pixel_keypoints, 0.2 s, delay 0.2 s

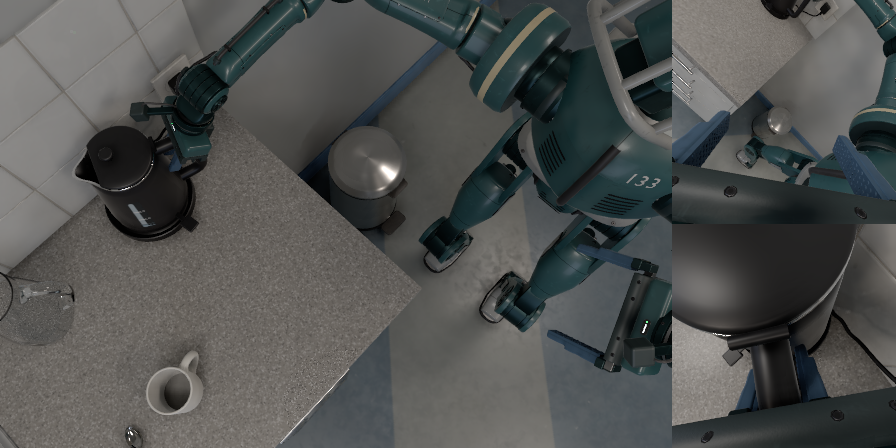R -304 -123 1060, -46 43 77, -41 -88 24, 24. L 313 93 752, -57 -27 78, 27 -95 -14, 110. Camera 1114, 0 -30 -95

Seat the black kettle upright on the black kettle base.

R353348503342421503331384505 L827661500
